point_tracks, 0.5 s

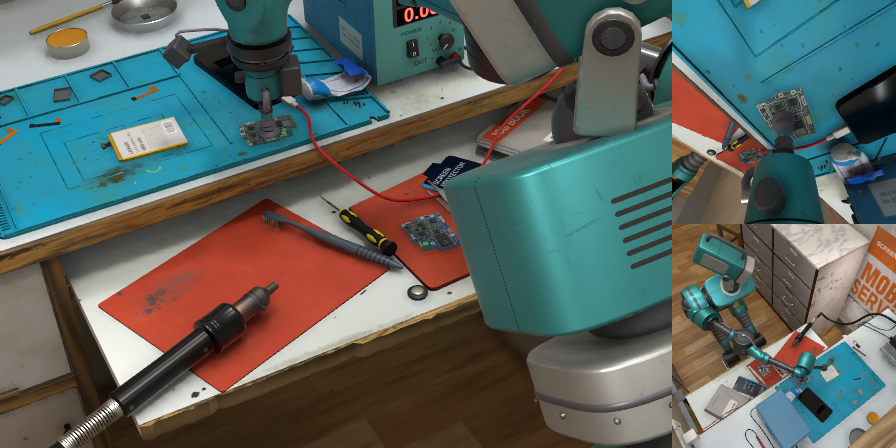R -77 -103 1274, 4 78 62, -16 -61 78, 40. Camera 772, -7 -79 -61
0: (258.2, 39.1, 1.200)
1: (270.3, 147.1, 1.251)
2: (264.6, 118.3, 1.298)

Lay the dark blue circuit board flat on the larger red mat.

0: (296.6, 19.8, 1.153)
1: (301.3, 130.2, 1.212)
2: (291.9, 97.9, 1.255)
